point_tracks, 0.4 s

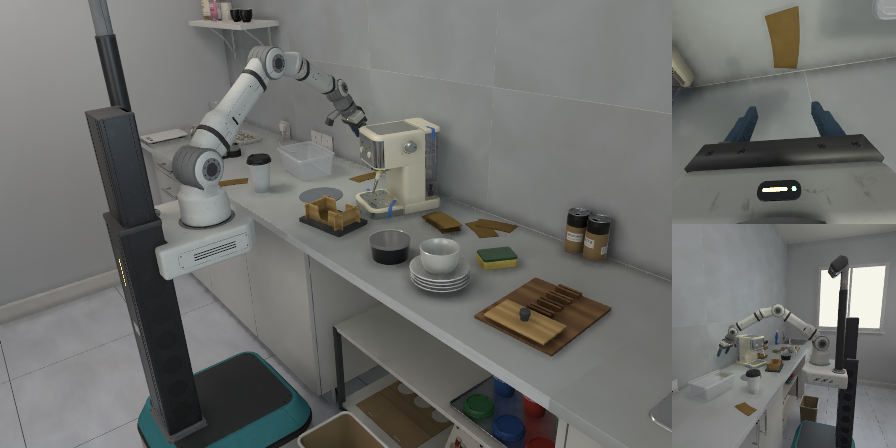R 109 -341 2143, 49 65 59, -52 -33 79, 78. Base. Camera 758, -6 -91 -41
0: (348.6, 111.2, 2.072)
1: (370.4, 137.6, 2.105)
2: (356.3, 132.5, 2.182)
base: (0.000, 0.000, 0.000)

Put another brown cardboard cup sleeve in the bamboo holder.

0: (349.3, 122.3, 2.090)
1: (370.8, 148.3, 2.122)
2: (356.9, 142.8, 2.199)
